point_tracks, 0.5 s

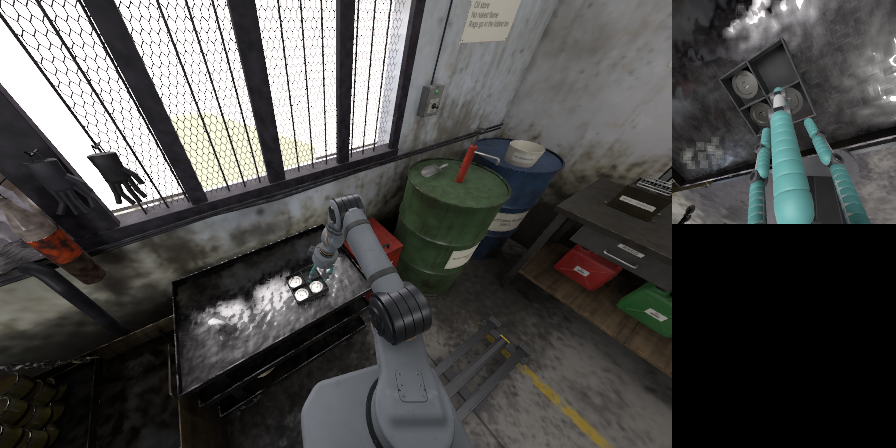R -91 243 1057, -27 66 70, 68 -38 62, 69. Base. Head -14 42. Camera 1590, 0 -74 -67
0: (321.7, 260.8, 0.972)
1: (308.6, 279.6, 1.029)
2: (322.6, 269.6, 1.084)
base: (0.000, 0.000, 0.000)
head: (-0.244, 0.735)

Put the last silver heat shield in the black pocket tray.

0: (322.9, 246.9, 0.921)
1: (314.4, 271.5, 0.974)
2: (331.2, 258.3, 1.030)
